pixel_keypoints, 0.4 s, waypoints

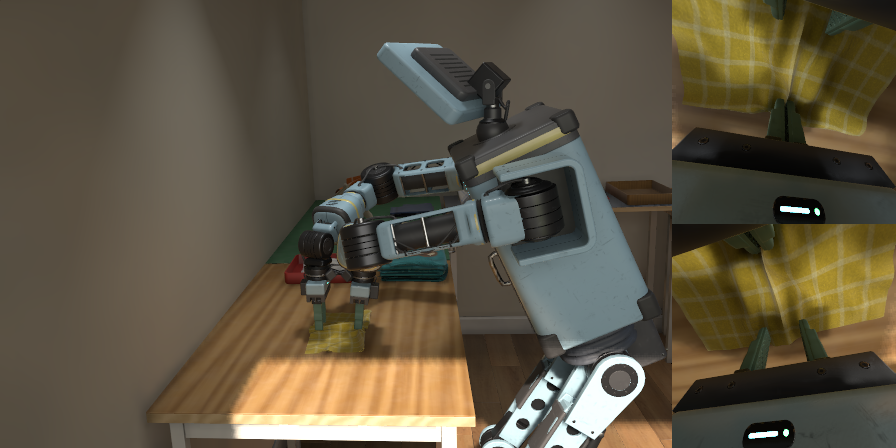R -41 255 1696, 5 97 23, -13 23 -96, 42. L 58 259 1685, -6 97 24, 12 -23 97, 2. Base. Camera 1430, -6 -97 -22

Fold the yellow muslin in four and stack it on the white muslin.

R481587502 L525582500522646498521649502 B500500500
